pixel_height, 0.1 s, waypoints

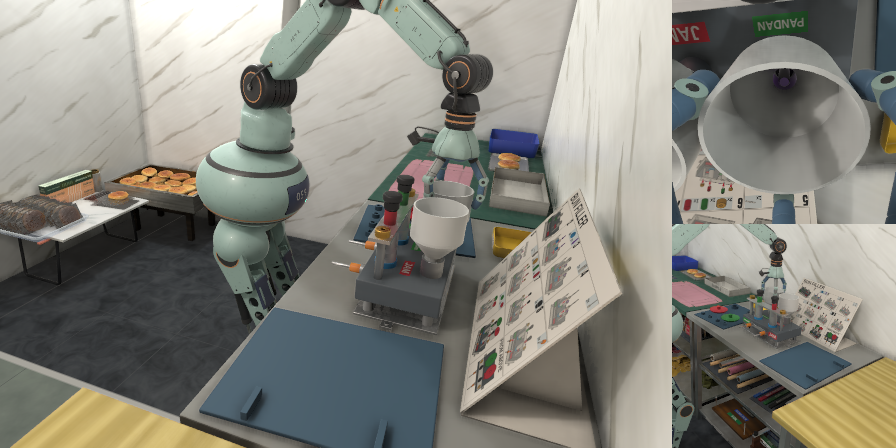R 257 335 914, 0 100 -1, 82 1 57, 98, tips 0 -57 147, 50 29 147, -50 28 147. Base. Camera 543, 2 41 91, 100 -5 0

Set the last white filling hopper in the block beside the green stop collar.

R447195211501500500504t500496500i503502500m497502500 B500500500
